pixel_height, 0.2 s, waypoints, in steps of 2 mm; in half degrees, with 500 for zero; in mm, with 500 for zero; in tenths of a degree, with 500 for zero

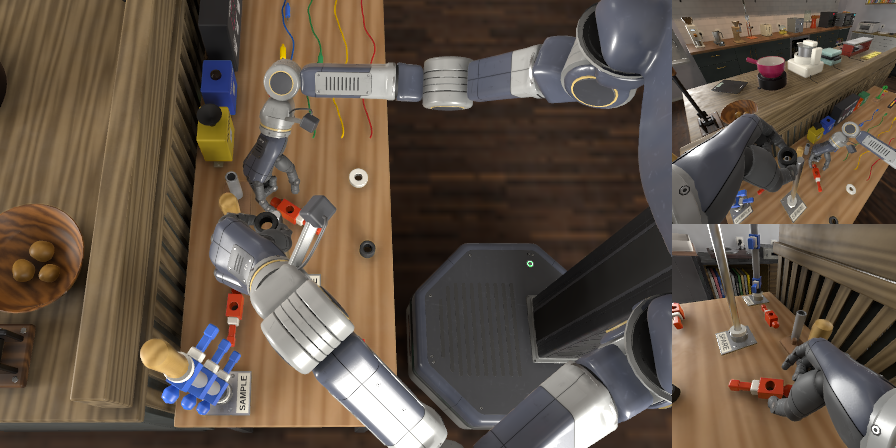R -96 1149 485, 32 87 -37, -75 0 -66, 29, tips 15 16 124, 15 78 126, 6 44 74, -10 40 66, -22 39 59. L -83 751 278, 20 82 54, 94 0 -34, 14, tips 16 -27 124, 15 -67 125, 6 -45 63, -10 -43 56, -22 -42 51. Base. Camera 1920, 1 94 35, 100 -1 0

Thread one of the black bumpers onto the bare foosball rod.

R281197385500500500501t500500500i500501500m500500500r500500500l501500499 L272211581500500500487t504462483i507537482m500500500r500500500l501501501 B500500500
